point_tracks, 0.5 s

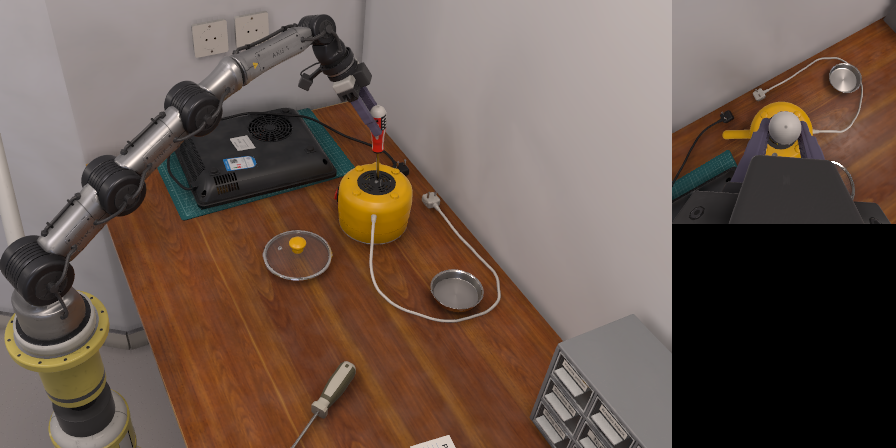R 84 -206 1541, 50 66 56, -18 71 -68, 32. Camera 1934, 3 -73 -69
0: (347.2, 77.6, 1.474)
1: (378.0, 114.6, 1.559)
2: (374.4, 130.5, 1.523)

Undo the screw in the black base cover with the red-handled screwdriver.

0: (347.7, 78.6, 1.478)
1: (376.7, 120.6, 1.552)
2: (375.3, 126.7, 1.538)
